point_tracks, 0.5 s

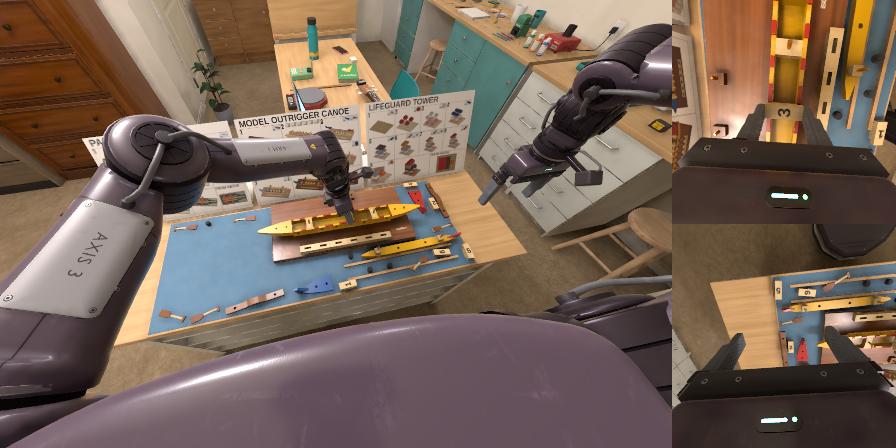R 410 -69 539, 0 55 84, -98 17 -11, 110. L 39 -36 718, 25 48 84, 19 83 -53, 51. Base. Camera 687, 0 -54 -84
0: (544.6, 154.5, 0.439)
1: (529.4, 190.3, 0.546)
2: (481.0, 198.7, 0.532)
10: (338.1, 189.0, 0.618)
11: (349.6, 220.8, 0.700)
12: (344.8, 203.1, 0.737)
base: (0.000, 0.000, 0.000)

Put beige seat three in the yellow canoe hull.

0: (544.5, 154.7, 0.438)
1: (529.3, 190.4, 0.546)
2: (480.9, 198.9, 0.532)
10: (338.0, 190.9, 0.625)
11: (349.1, 220.9, 0.709)
12: (345.0, 205.8, 0.741)
